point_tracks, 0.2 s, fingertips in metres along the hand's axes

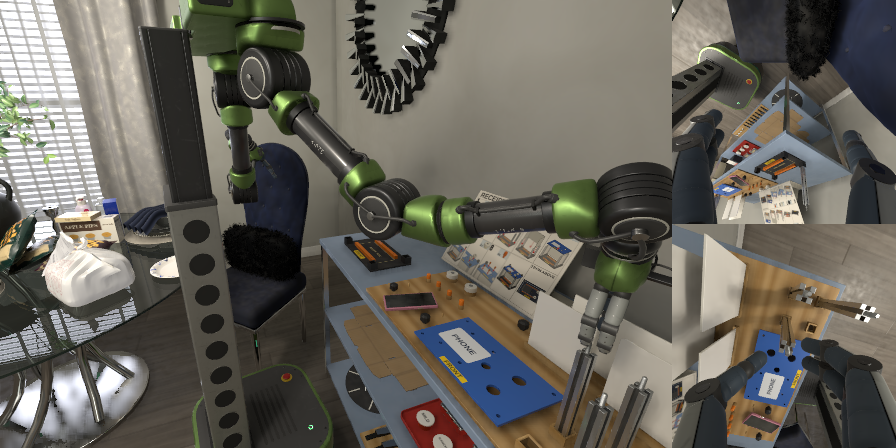R 412 168 511, 1 94 35, -75 24 -62, 37, tips 0 -27 145, 12 27 146, -12 27 147. L -345 -216 1564, 29 95 15, 56 -29 78, 126, tips 0 75 145, 12 -74 147, -12 -74 147. Base. Camera 582, -2 -94 -34
0: (622.2, 262.1, 0.470)
1: (604.3, 323.4, 0.529)
2: (595.1, 339.6, 0.494)
3 thumb: (0.000, -0.027, 0.145)
4 index: (0.012, 0.027, 0.146)
5 middle: (-0.012, 0.027, 0.147)
10: (254.4, 153.0, 1.546)
11: (273.4, 174.8, 1.620)
12: (251.0, 180.6, 1.507)
13 thumb: (0.000, 0.075, 0.145)
14 index: (0.012, -0.074, 0.147)
15 middle: (-0.012, -0.074, 0.147)
base: (0.000, 0.000, 0.000)

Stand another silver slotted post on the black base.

0: (620.9, 264.2, 0.471)
1: (603.4, 325.1, 0.530)
2: (594.2, 341.4, 0.495)
10: (254.3, 153.0, 1.545)
11: (273.3, 174.8, 1.620)
12: (251.0, 180.5, 1.506)
